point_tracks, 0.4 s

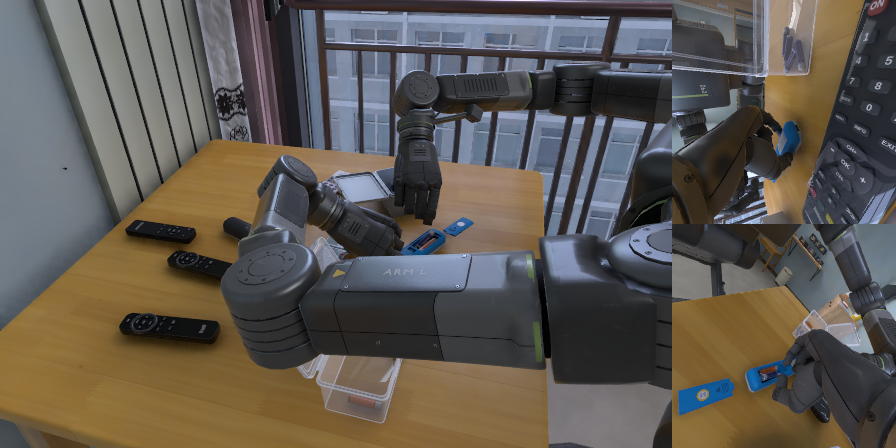R 152 -3 893, 1 91 41, -3 41 -91, 6, tips 17 31 106, 18 60 107, 7 43 74, -10 40 66, -21 39 59. L 90 64 865, 51 35 78, -68 -39 62, 13, tips 12 -33 122, 14 -78 123, 7 -45 63, -10 -43 56, -22 -42 51. Base. Camera 573, -5 -82 -58
0: (427.8, 153.8, 0.843)
1: (422.1, 218.0, 0.905)
2: (424.0, 224.2, 0.881)
3: (0.017, 0.031, 0.106)
4: (0.018, 0.060, 0.107)
5: (0.007, 0.043, 0.074)
6: (-0.010, 0.040, 0.066)
7: (-0.021, 0.039, 0.059)
10: (354.2, 237.9, 0.771)
11: (381.7, 257.1, 0.875)
12: (396.5, 265.8, 0.855)
13: (0.012, -0.033, 0.122)
14: (0.014, -0.078, 0.123)
15: (0.007, -0.045, 0.063)
16: (-0.010, -0.043, 0.056)
17: (-0.022, -0.042, 0.051)
base: (0.000, 0.000, 0.000)

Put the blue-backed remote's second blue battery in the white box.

0: (428.3, 158.0, 0.841)
1: (422.3, 220.1, 0.908)
2: (428.0, 226.4, 0.887)
3: (0.017, 0.033, 0.107)
4: (0.017, 0.062, 0.108)
5: (0.006, 0.043, 0.074)
7: (-0.021, 0.039, 0.060)
10: (356.2, 241.2, 0.774)
11: (386.2, 262.1, 0.874)
12: (395.1, 267.4, 0.861)
13: (0.022, -0.077, 0.096)
14: (0.025, -0.021, 0.096)
15: (0.007, -0.045, 0.064)
17: (-0.021, -0.041, 0.051)
